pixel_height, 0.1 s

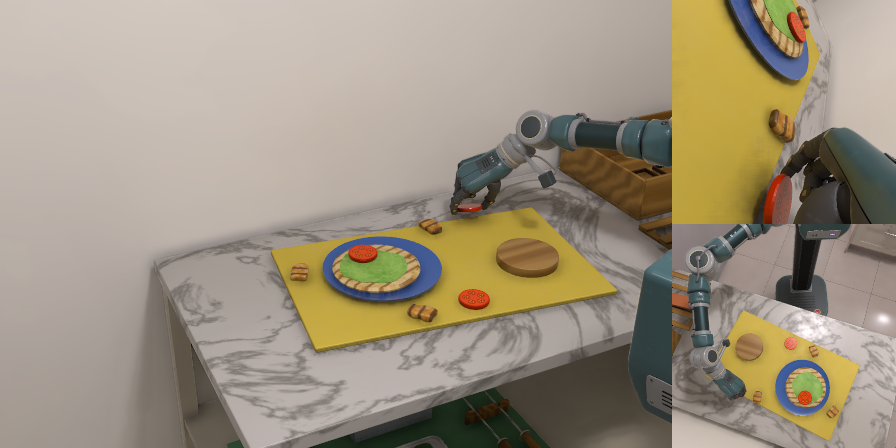R 263 883 1624, -12 91 39, -96 0 -29, 33, tips 15 13 124, 16 80 126, 6 44 69, -10 41 62, -21 40 56. Base. Camera 920, -1 49 87, 100 1 0

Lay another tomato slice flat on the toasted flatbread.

R474199063500500500485t500504500i500496500m500500500r500500500l500500500 B500500500
